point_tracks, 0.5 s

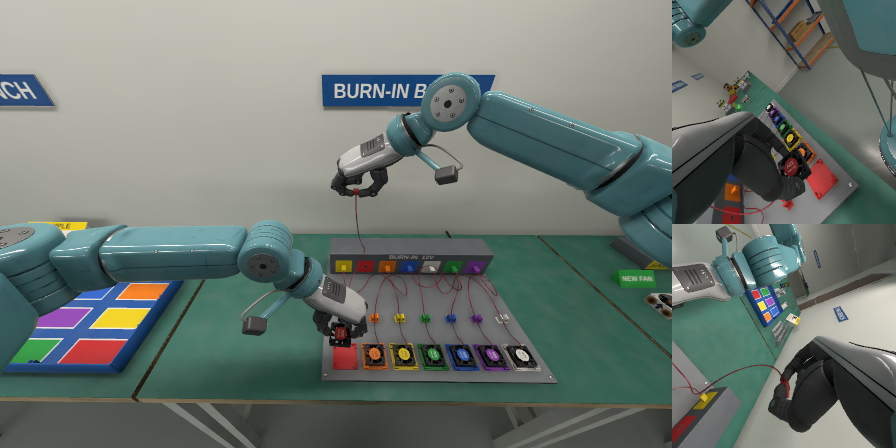R 37 -58 456, -6 50 86, -100 -6 -4, 1, tips 18 34 106, 19 56 108, 7 45 63. L 15 201 415, 4 78 63, -99 -3 11, 24, tips 14 -16 124, 15 -66 125, 7 -45 63. Base. Head 0 37. Camera 517, 0 -80 -60
0: (363.5, 147.8, 0.353)
1: (358.5, 194.8, 0.457)
2: (348.0, 194.1, 0.456)
3: (0.018, 0.034, 0.106)
4: (0.019, 0.056, 0.108)
5: (0.007, 0.045, 0.063)
10: (341.2, 294.0, 0.340)
11: (331.1, 330.5, 0.417)
12: (354.9, 332.4, 0.413)
13: (0.014, -0.016, 0.124)
14: (0.015, -0.066, 0.125)
15: (0.007, -0.045, 0.063)
base: (0.000, 0.000, 0.000)
head: (0.002, 0.643)

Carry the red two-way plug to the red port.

0: (358.1, 138.2, 0.352)
1: (353.9, 176.7, 0.467)
2: (344.3, 175.9, 0.466)
3: (0.019, 0.040, 0.104)
4: (0.021, 0.046, 0.101)
10: (343.3, 314.0, 0.386)
11: (336.9, 346.8, 0.458)
12: (351.2, 346.7, 0.457)
13: (0.015, -0.028, 0.123)
14: (0.016, -0.055, 0.123)
